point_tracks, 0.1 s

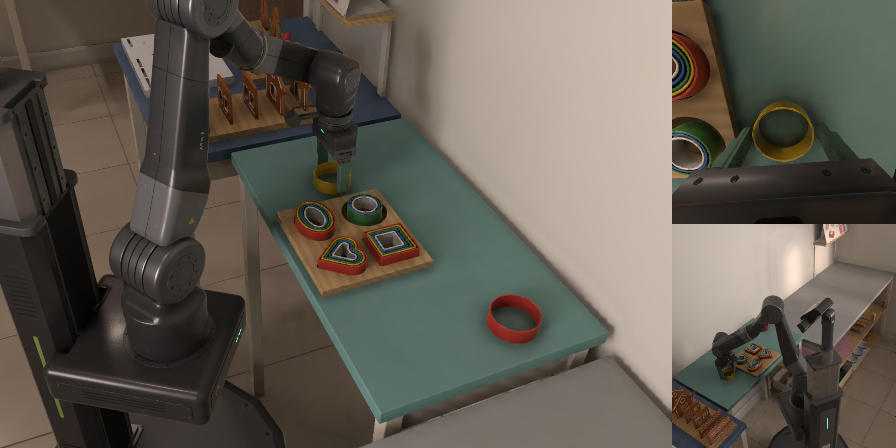R -8 -104 1464, -4 77 63, -41 -59 69, 86. Base. Camera 877, 4 -77 -64
0: (333.4, 122.0, 1.388)
1: (342.0, 186.6, 1.428)
2: (321.0, 158.8, 1.501)
base: (0.000, 0.000, 0.000)

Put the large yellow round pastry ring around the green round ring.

0: (333.3, 122.0, 1.388)
1: (340.1, 184.1, 1.434)
2: (322.7, 161.0, 1.495)
